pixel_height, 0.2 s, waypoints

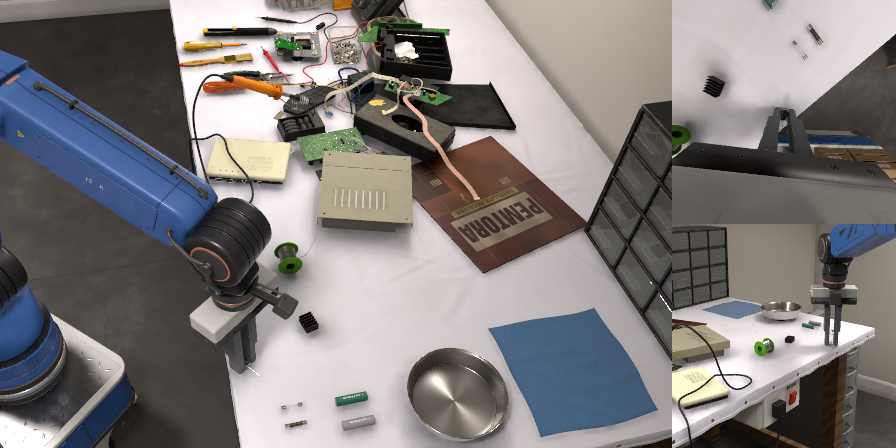R -107 913 566, 1 100 0, -61 0 -79, 14. Camera 928, 3 73 69, 100 -4 0

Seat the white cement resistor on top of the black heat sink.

R242358015500500500486
